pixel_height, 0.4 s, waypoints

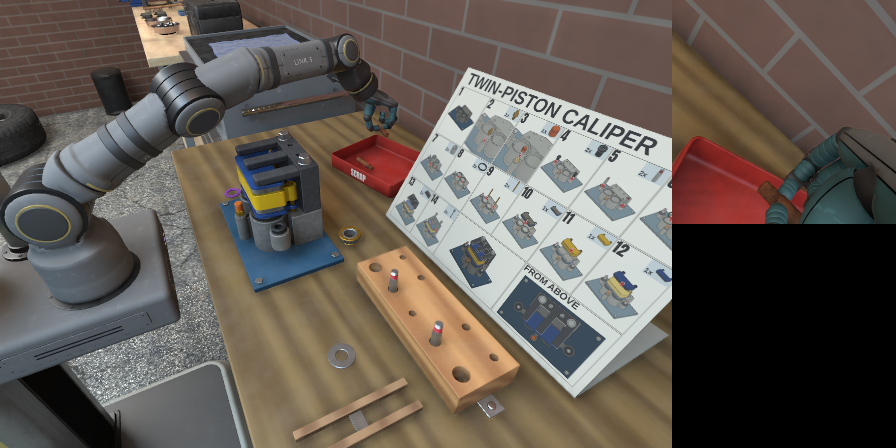R 95 378 831, -1 100 2, 94 0 35, 0, tips 15 30 90, 15 47 92, 5 38 52. Base. Camera 457, -2 62 79, 100 3 0

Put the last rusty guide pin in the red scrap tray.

R380132075498500499500t504524481i508474474m500500501 B500500500
